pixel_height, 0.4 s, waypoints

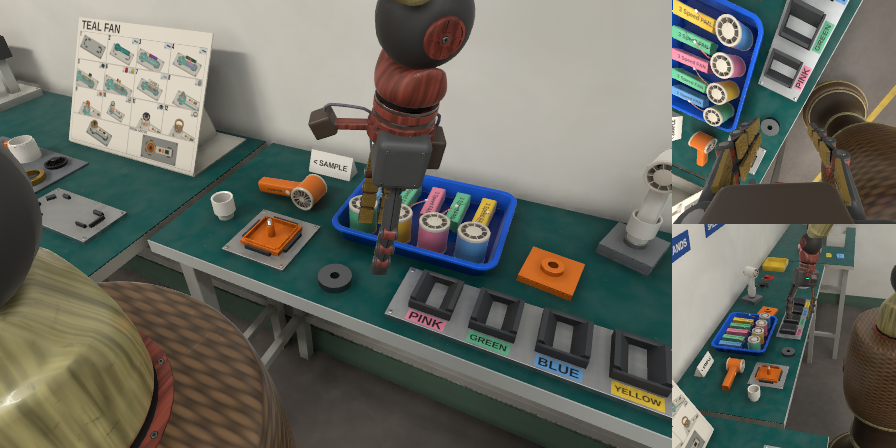R 39 371 445, -11 98 15, -1 15 -99, 76. Camera 515, -3 62 79, 100 4 0

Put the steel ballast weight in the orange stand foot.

R335243087487448484500
